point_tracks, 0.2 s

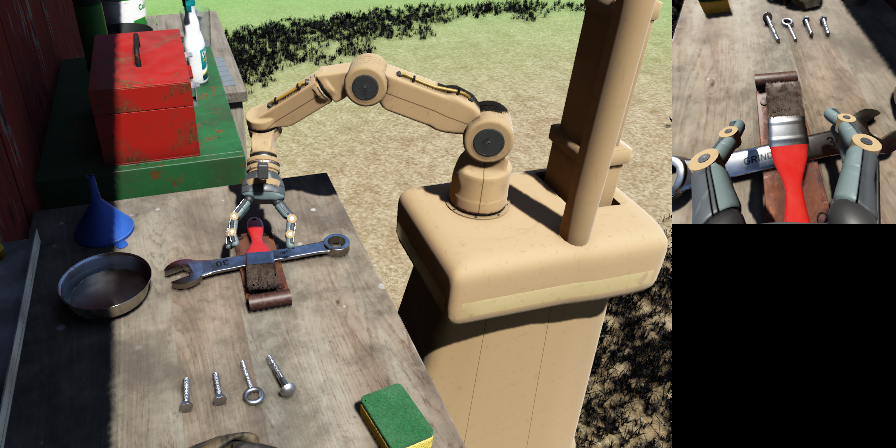R -128 30 1127, 2 95 -30, -99 -2 -15, 85, tips 0 -48 123, 10 47 124, -10 56 124. Camera 1612, 0 -82 -57
0: (262.3, 176.1, 1.163)
1: (291.7, 240.7, 1.135)
2: (231.0, 239.6, 1.120)
3: (0.000, -0.048, 0.123)
4: (0.010, 0.047, 0.124)
5: (-0.010, 0.056, 0.124)

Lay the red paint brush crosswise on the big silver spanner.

0: (273.7, 158.0, 1.149)
1: (309.7, 222.9, 1.123)
2: (236.5, 221.4, 1.104)
3: (0.000, -0.063, 0.123)
4: (0.010, 0.059, 0.124)
5: (-0.010, 0.062, 0.124)
